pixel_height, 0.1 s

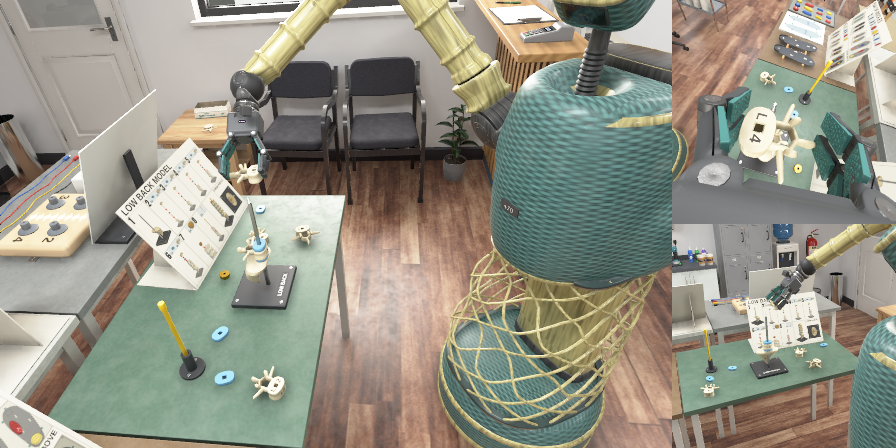R -262 513 915, -4 62 -78, -100 1 6, 82. Base. Camera 860, -5 60 80, 100 8 0

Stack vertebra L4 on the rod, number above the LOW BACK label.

R233175362500506501487 B500500500
